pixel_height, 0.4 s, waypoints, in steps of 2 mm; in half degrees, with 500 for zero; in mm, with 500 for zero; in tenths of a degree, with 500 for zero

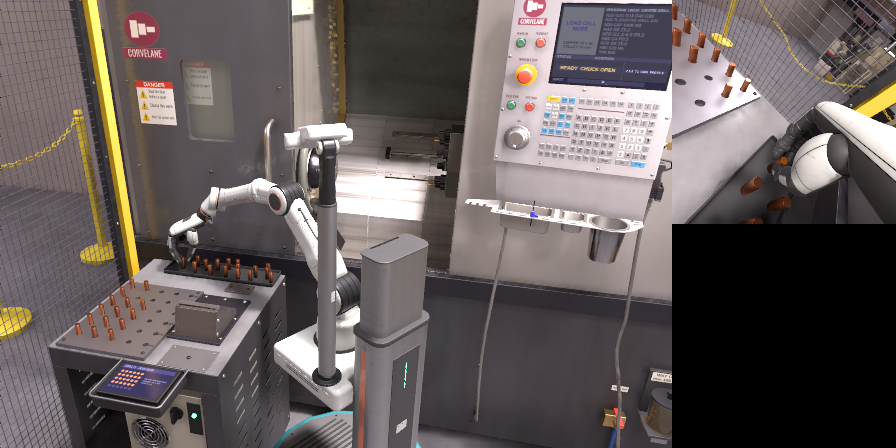R -603 962 1857, -9 100 1, -100 -9 -4, 5, tips 22 53 176, 34 79 178, 8 79 177, -14 57 89, -30 57 80. Base. Camera 1863, 0 40 92, 100 -1 0

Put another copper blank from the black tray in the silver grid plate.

R178247477500501499495t501512497i499494498m500495498r500501493l500502495
